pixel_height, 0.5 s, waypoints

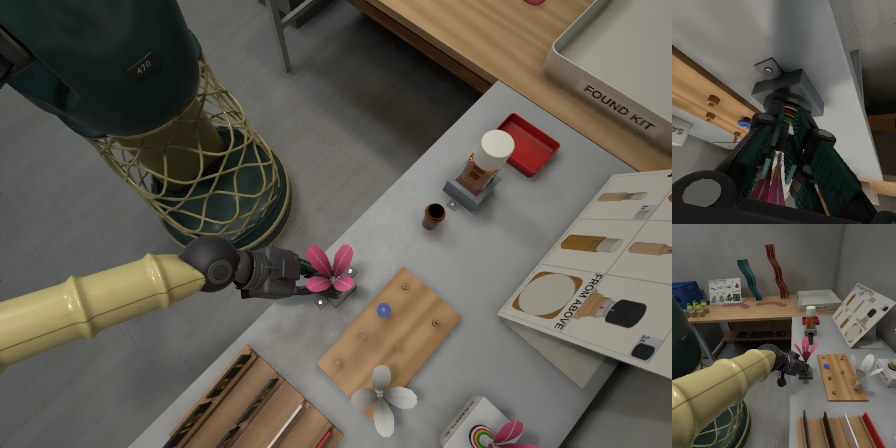R -62 721 141, 69 73 1, -1 -1 100, 13. Camera 784, -5 94 34, 100 5 0

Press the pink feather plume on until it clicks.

R322281062500500500525
